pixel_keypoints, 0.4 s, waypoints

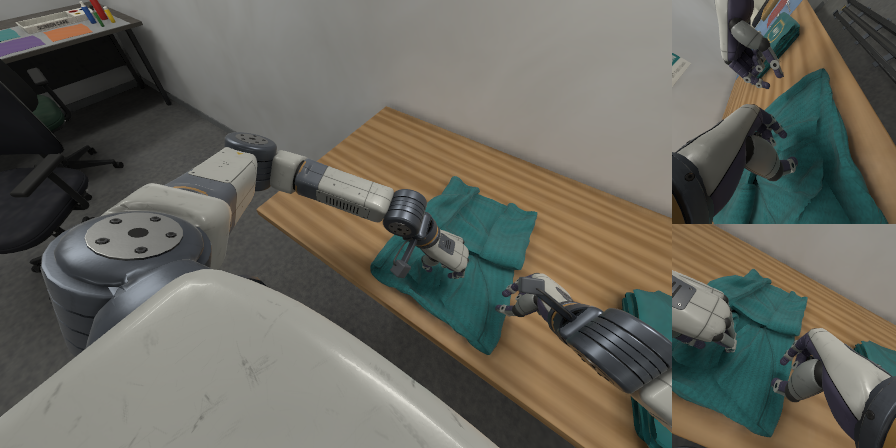R 351 158 524, -21 44 88, 61 -64 46, 13, tips 15 27 125, 15 66 125, 7 44 75, -10 40 66, -21 39 60. L 251 115 609, 15 50 86, -92 -25 31, 21, tips 15 -22 124, 15 -72 125, 6 -43 74, -10 -40 66, -22 -39 60. Base. Head 39 54. Camera 609, 0 -58 -81

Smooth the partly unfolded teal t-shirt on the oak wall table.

R724593500664624497669601503t500499500i500500500m500500500r500500500l500501500 L611549522593572519609581516t500500500i500500500m500500500r500500500l500500499 B500500500
